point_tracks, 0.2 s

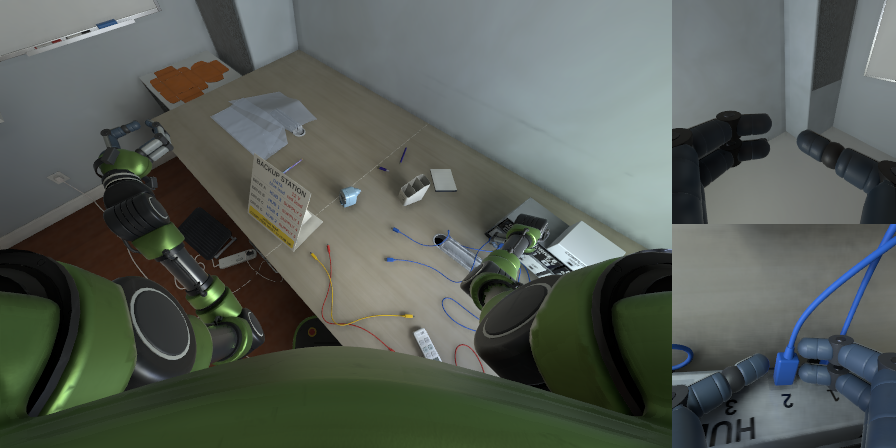R 686 97 942, 0 19 98, -75 -64 13, 22, tips 0 -20 130, 12 19 131, -12 19 130. L -434 -230 512, 9 -93 35, -99 -12 -6, 20, tips 0 19 129, 12 -18 131, -12 -18 131. Base. Head 0 62. Camera 1654, 0 -47 -88
0: (521.4, 243.1, 0.824)
1: (502.5, 249.3, 0.939)
2: (494.0, 242.7, 0.944)
3: (0.000, -0.020, 0.130)
4: (0.012, 0.019, 0.131)
5: (-0.012, 0.019, 0.130)
10: (122.7, 166.5, 0.470)
11: (135.9, 120.9, 0.511)
12: (154.0, 123.5, 0.513)
13: (0.000, 0.019, 0.129)
14: (0.012, -0.018, 0.131)
15: (-0.012, -0.018, 0.131)
base: (0.000, 0.000, 0.000)
head: (-0.001, 1.081)

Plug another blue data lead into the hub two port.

0: (520.5, 243.8, 0.818)
1: (501.5, 249.9, 0.933)
2: (493.0, 243.4, 0.938)
3: (0.000, -0.019, 0.130)
4: (0.012, 0.019, 0.130)
5: (-0.012, 0.020, 0.130)
10: (122.7, 166.5, 0.470)
11: (135.9, 120.9, 0.511)
12: (154.1, 123.4, 0.513)
14: (0.012, -0.017, 0.131)
15: (-0.012, -0.019, 0.131)
head: (-0.002, 1.081)
